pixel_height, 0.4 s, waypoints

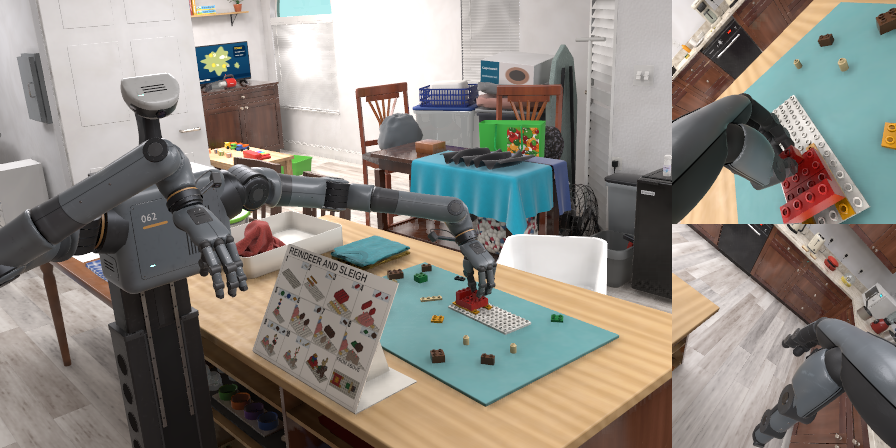R -244 453 1172, 0 100 0, 63 0 -78, 96, tips 17 -13 122, 29 106 123, 6 107 125, -18 107 121. L 334 788 1796, 0 100 1, -52 0 85, 10, tips 17 -33 123, 25 -60 124, 6 -59 124, -14 -43 56. Base. Camera 862, -2 30 95, 100 8 0

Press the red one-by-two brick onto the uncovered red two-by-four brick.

R219277408t500500500 L476291070500508501490t503474489i499513495m500513493r500500500 B499500500
